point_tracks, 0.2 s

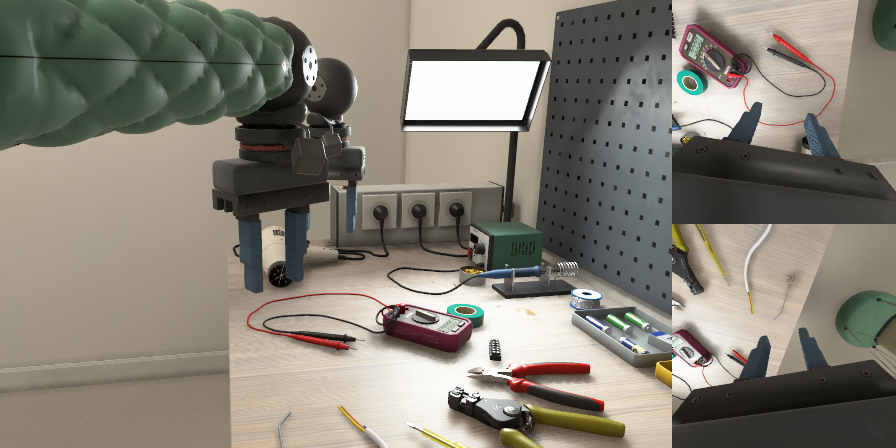R -64 52 592, -1 97 25, -75 16 -64, 41. L -13 -1 904, 0 97 24, -99 -4 15, 60. Camera 391, 0 -97 -25
0: (271.1, 157.5, 0.563)
1: (296.9, 266.8, 0.612)
2: (248.9, 279.4, 0.573)
10: (326.9, 146.3, 0.875)
11: (302.3, 221.4, 0.910)
12: (352.1, 223.3, 0.898)

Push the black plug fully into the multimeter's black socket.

0: (271.4, 158.0, 0.563)
1: (297.2, 267.1, 0.612)
2: (249.2, 279.7, 0.573)
10: (326.3, 145.3, 0.877)
11: (301.5, 220.3, 0.911)
12: (351.2, 222.4, 0.899)
